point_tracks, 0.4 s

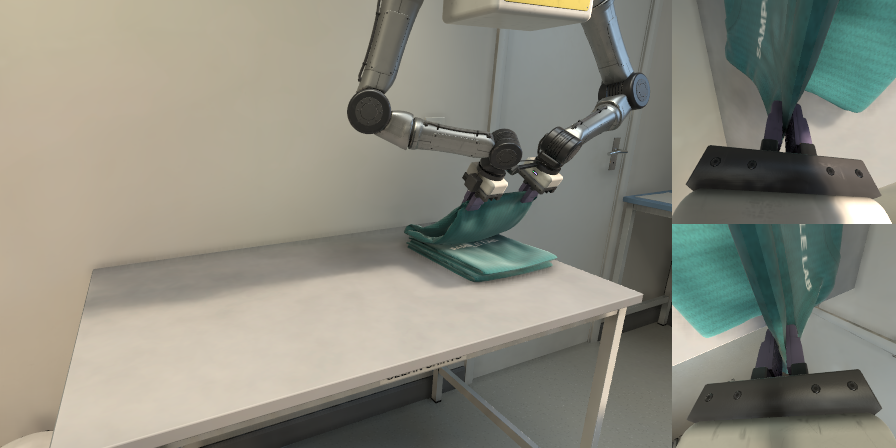R 533 -79 1206, -23 70 68, -39 -70 60, 9. L 354 -53 1117, -22 71 67, 39 70 -60, 9. Base. Camera 449, 0 -96 -28
0: (548.2, 161.1, 1.124)
1: (527.7, 198.6, 1.197)
2: (520.9, 191.7, 1.214)
10: (492.1, 166.0, 1.037)
11: (473.7, 206.2, 1.109)
12: (467.4, 198.9, 1.126)
base: (0.000, 0.000, 0.000)

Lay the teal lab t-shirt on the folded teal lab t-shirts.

0: (557.4, 175.4, 1.106)
1: (532.4, 209.4, 1.187)
2: (527.0, 202.7, 1.200)
10: (501.2, 182.2, 1.017)
11: (478.6, 218.6, 1.098)
12: (473.0, 210.8, 1.112)
